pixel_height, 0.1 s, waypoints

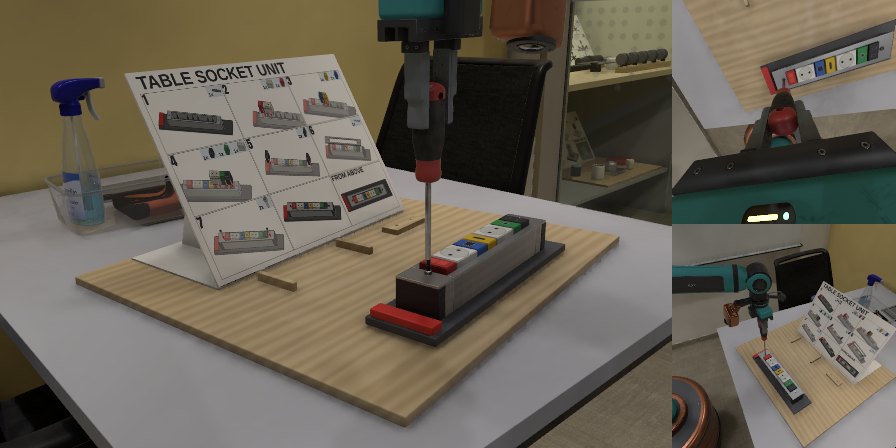R 93 95 656, 0 100 0, 69 0 72, 31. Camera 335, -1 30 95, 100 3 0

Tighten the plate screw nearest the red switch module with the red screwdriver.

R429115239500504500469
